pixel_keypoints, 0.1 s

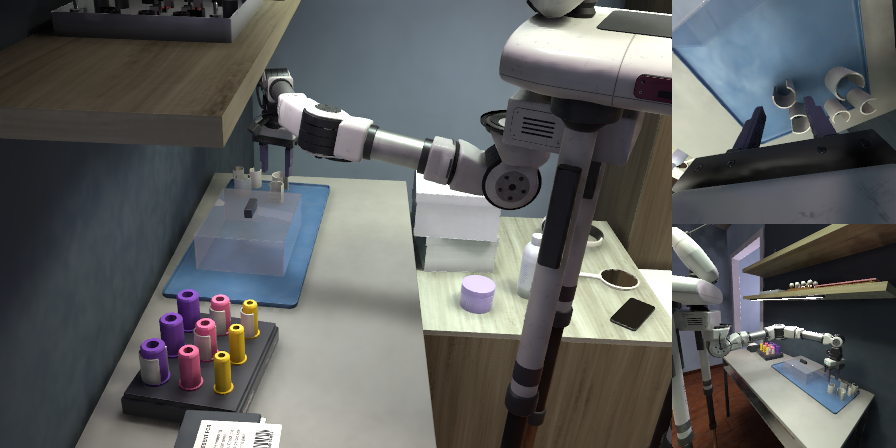R -150 -139 1730, -4 88 47, -93 -20 30, 54. Base. Camera 1555, 3 -89 -46

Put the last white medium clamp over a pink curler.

R440357504 B500500500
